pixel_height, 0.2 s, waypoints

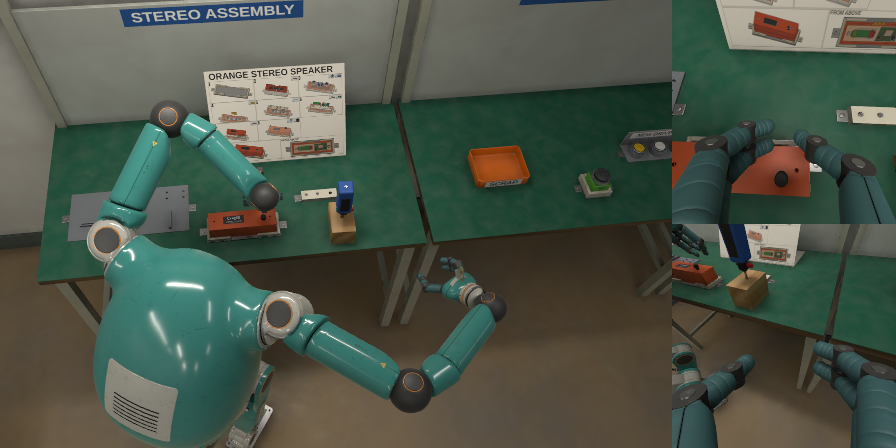R 340 1463 737, -42 58 69, 85 0 52, 62, tips 0 -40 145, 12 39 147, -12 39 147. L -139 1488 974, -11 84 54, 99 4 14, 20, tips 0 19 145, 12 -18 146, -12 -18 146. Base. Camera 1591, 4 86 51, 100 -5 0

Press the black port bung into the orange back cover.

R433270128500499500499t500500500i500500500m500500500 L260190107535501503499t500500500i500500500m500500500 B500500500
